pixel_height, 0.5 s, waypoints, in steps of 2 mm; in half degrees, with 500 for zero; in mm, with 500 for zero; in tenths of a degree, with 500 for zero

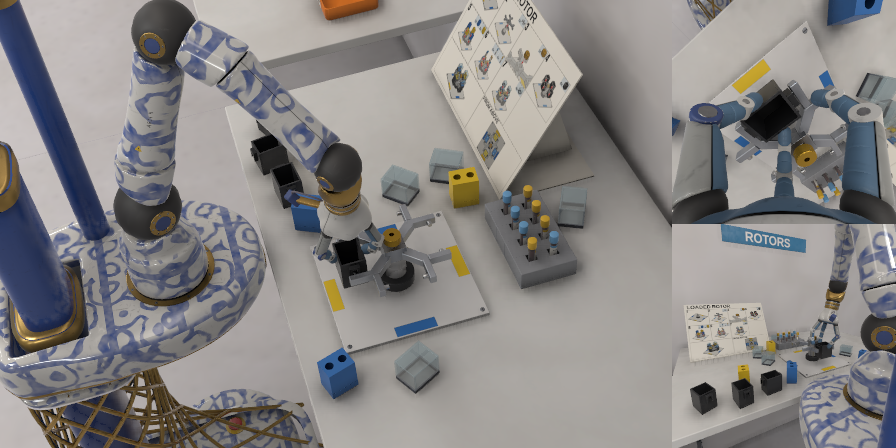R -128 1342 1205, -3 97 25, 77 -13 63, 56, tips 0 -36 147, 37 21 147, -25 15 147. Base. Camera 2358, -8 73 68, 99 11 0

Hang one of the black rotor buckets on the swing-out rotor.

R348247503500500500485t500507498i500501500m507490496
